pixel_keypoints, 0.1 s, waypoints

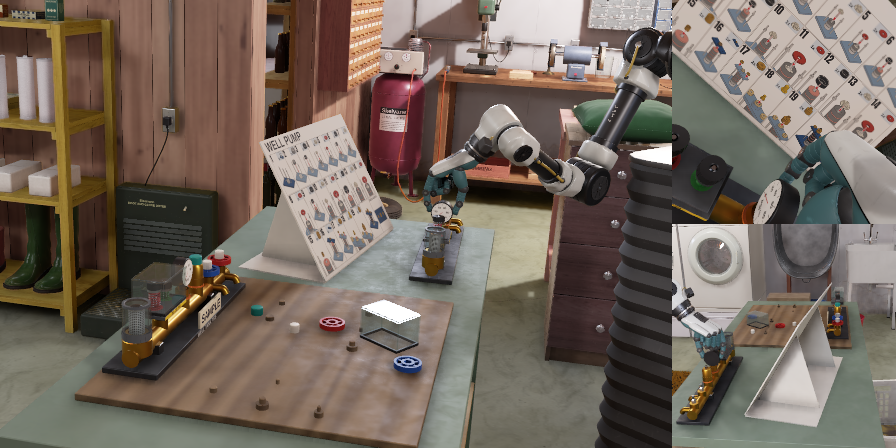R 239 -37 1919, -6 95 29, -96 -14 25, 25, tips 14 20 124, 16 75 126, 7 44 63, -10 41 57, -22 41 51. Base. Camera 1482, 4 -96 -28

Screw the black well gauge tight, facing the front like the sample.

R610397499610477497600472503t505530491i503467490m500500500r500500500l500501499 B500500500
